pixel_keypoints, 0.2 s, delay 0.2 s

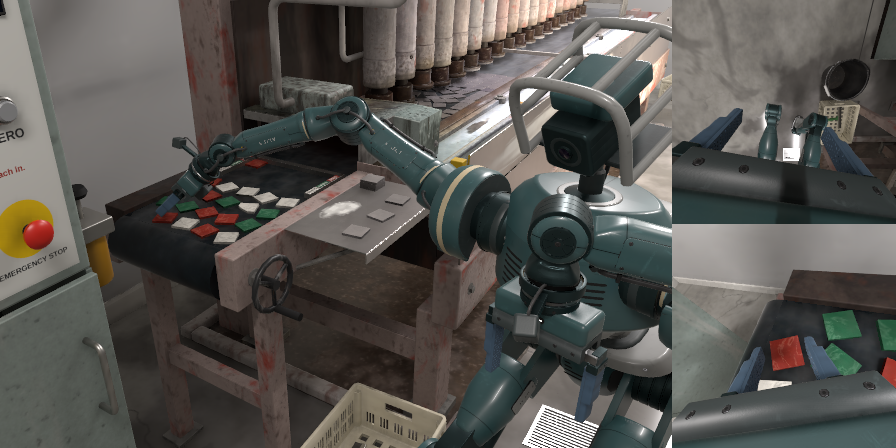R -401 -46 1455, -72 58 39, 13 -44 89, 57. L 240 192 735, 2 90 44, -68 -31 66, 110. Base. Camera 1433, -2 -90 -44

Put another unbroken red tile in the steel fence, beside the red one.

R360434507324490506335470506
